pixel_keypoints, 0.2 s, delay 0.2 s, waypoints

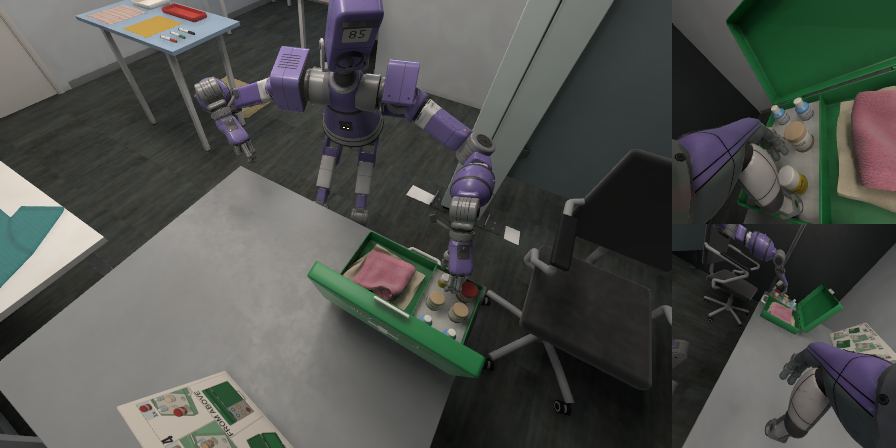R -320 -243 1073, -1 61 79, 66 60 -46, 59, tips 15 10 124, 23 83 125, 6 84 125, -10 41 66. L 337 162 929, -1 61 79, -1 -79 61, 60, tips 15 -9 125, 24 -84 126, 6 -84 125, -10 -40 66. Base. Camera 1648, 1 -61 -79

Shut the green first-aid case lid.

R401352499402387502416405497t500499500i500500500m500500500r500500500 L613524440598546442601578442t500500500i500500500m500500500r500500499 B500500500
